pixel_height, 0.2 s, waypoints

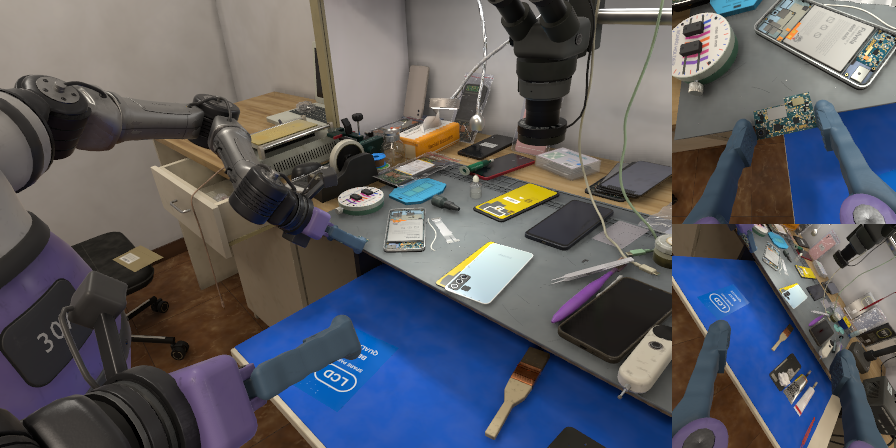R -76 255 277, 41 41 81, 87 -43 -23, 100. L -46 442 779, 54 70 46, 65 0 -76, 60. Camera 455, -6 47 88, 99 13 0

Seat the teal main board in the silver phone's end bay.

R279358200 L342236013500500500496
